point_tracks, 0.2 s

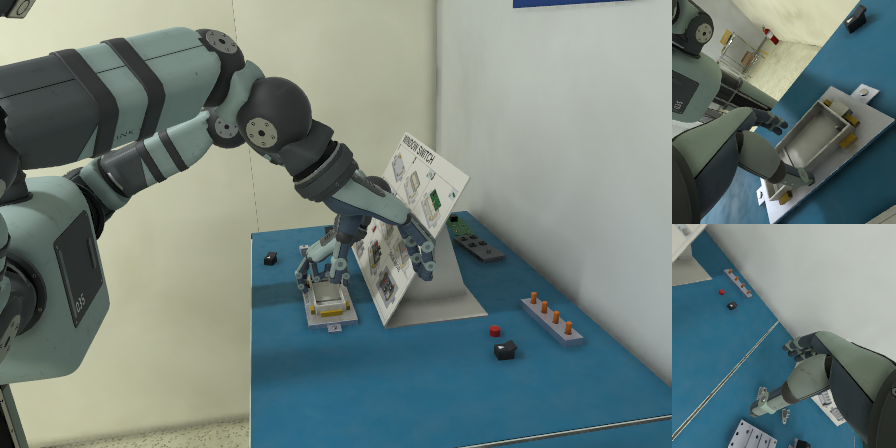R 46 50 594, 6 94 35, 99 -10 11, 81, tips 13 -8 104, 18 86 105, 3 87 105, -10 87 102. L -21 116 1066, 6 93 36, 99 -10 11, 68, tips 13 1 105, 20 -79 106, 5 -79 105, -8 -35 53. Base. Camera 517, -6 -94 -35
0: (374.1, 160.9, 0.552)
1: (331.7, 273.8, 0.588)
2: (422.5, 263.7, 0.599)
3: (0.013, -0.008, 0.104)
4: (0.018, 0.086, 0.105)
5: (0.003, 0.087, 0.105)
6: (-0.010, 0.087, 0.102)
10: (320.2, 225.4, 1.022)
11: (346.6, 280.0, 1.071)
12: (301.9, 285.1, 1.061)
13: (0.013, 0.001, 0.105)
14: (0.020, -0.079, 0.106)
15: (0.005, -0.079, 0.105)
16: (-0.008, -0.035, 0.053)
base: (0.000, 0.000, 0.000)

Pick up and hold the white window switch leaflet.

0: (372.5, 140.1, 0.545)
1: (338.3, 254.7, 0.582)
2: (413.5, 246.6, 0.591)
3: (0.013, 0.003, 0.104)
4: (0.018, 0.076, 0.105)
5: (0.003, 0.076, 0.105)
6: (-0.010, 0.076, 0.102)
10: (318.9, 205.3, 1.009)
11: (345.7, 261.5, 1.057)
12: (300.5, 266.6, 1.048)
13: (0.013, 0.002, 0.104)
14: (0.020, -0.080, 0.106)
15: (0.005, -0.080, 0.105)
16: (-0.008, -0.034, 0.056)
